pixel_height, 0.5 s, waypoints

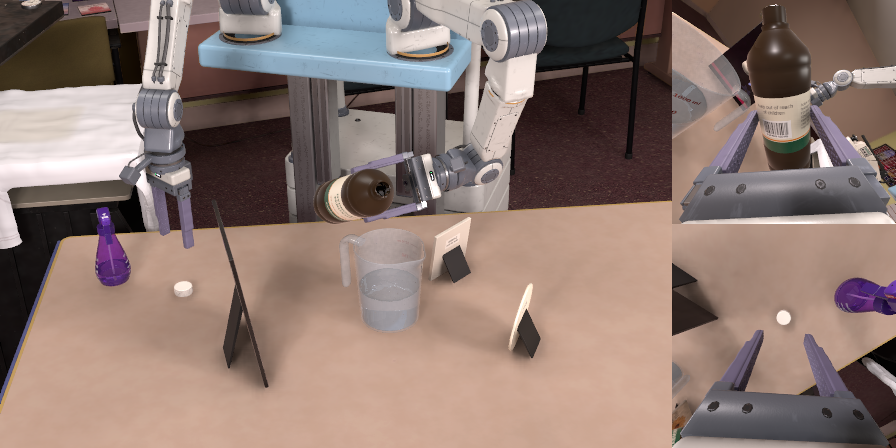R -324 902 1561, 0 100 0, -71 0 71, 60. L 16 842 1576, -90 0 -44, -22 -86 46, 76. Camera 1025, -2 50 87, 100 4 0

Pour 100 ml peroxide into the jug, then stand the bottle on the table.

R175234123500500500500 L361194178484500493491
